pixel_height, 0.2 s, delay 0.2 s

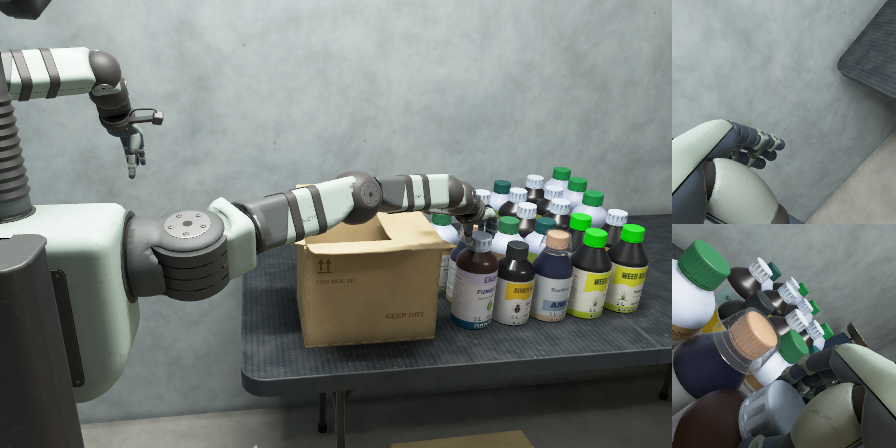R 332 513 1172, 18 96 21, 61 -28 74, 46, tips 14 9 105, 18 66 105, 3 69 105, -11 66 102. L -417 341 1135, 0 100 0, 15 0 -99, 81, tips 13 10 103, 18 -89 104, 3 -89 105, -11 -90 102. Camera 729, 1 38 93, 100 -1 0

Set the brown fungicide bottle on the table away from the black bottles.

R477232238501500499485t502543485i499474493m501484496r501494499 L136166387500500500500
